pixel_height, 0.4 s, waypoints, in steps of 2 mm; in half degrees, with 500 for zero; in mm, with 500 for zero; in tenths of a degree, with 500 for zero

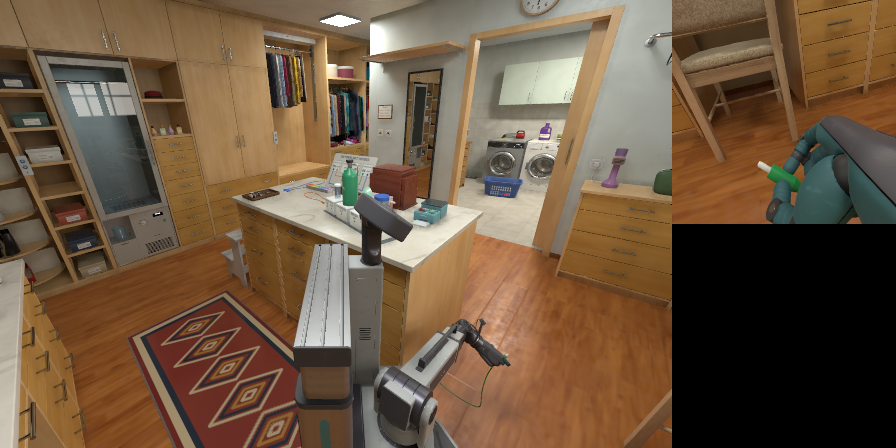R 727 1072 916, 70 68 22, 28 2 -96, 0, tips 18 37 104, 19 59 103, 7 32 69, -8 28 63, -17 31 56. Base. Camera 1475, -1 39 92, 100 3 0

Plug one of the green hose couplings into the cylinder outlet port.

R506343245505498482500t504526477i505479483m500500500r500500499l500500500 B500500500
